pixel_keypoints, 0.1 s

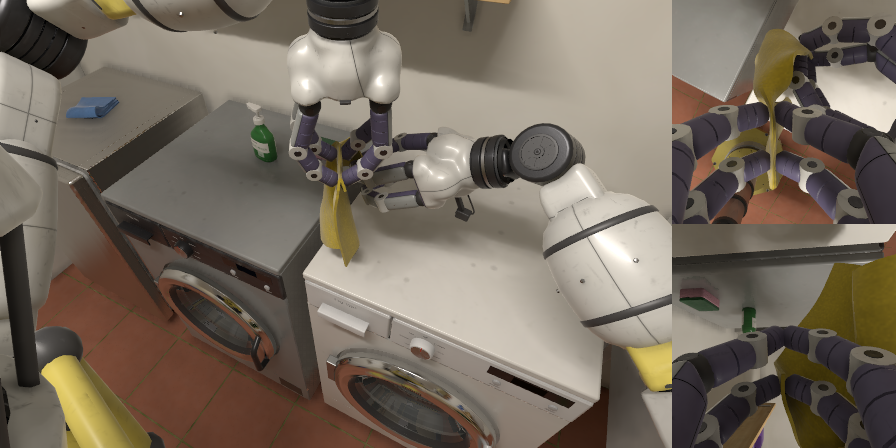R 64 -101 799, -73 -1 69, -54 62 -56, 0, tips 29 -9 235, 29 9 235, -29 12 232, -29 -14 232. L 18 -104 658, 4 58 81, 100 -3 -3, 2, tips 31 0 232, 29 -28 232, -29 -25 232, -29 1 231. Camera 704, -4 -69 -73

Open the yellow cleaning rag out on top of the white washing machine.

R580418500t500525488i500463480m500471485r500529486 L508320500515407500505407500t499481490i500527489m500528488r500473484
